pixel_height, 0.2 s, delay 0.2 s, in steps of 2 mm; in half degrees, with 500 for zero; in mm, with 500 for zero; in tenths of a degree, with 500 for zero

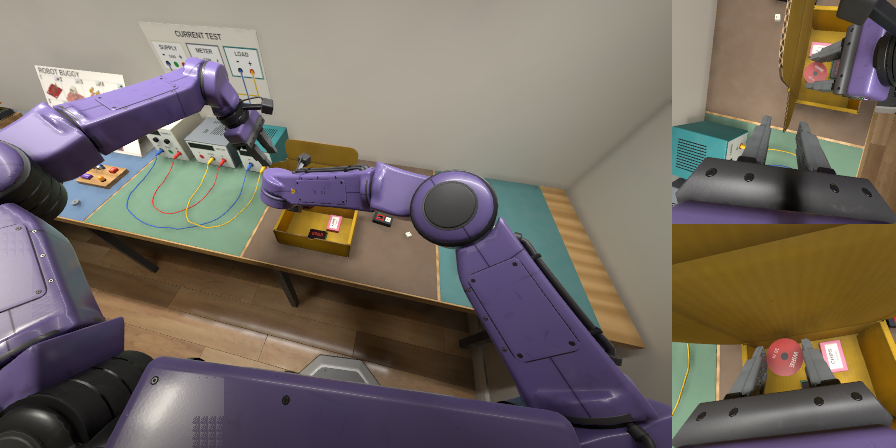R -89 506 470, 14 79 60, 97 0 -23, 48. L -189 390 524, 32 94 15, -22 23 -95, 36. Base. Camera 1462, 0 81 59, 100 0 0

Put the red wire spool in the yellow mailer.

R307199474500500500494 L267155536 B500500500
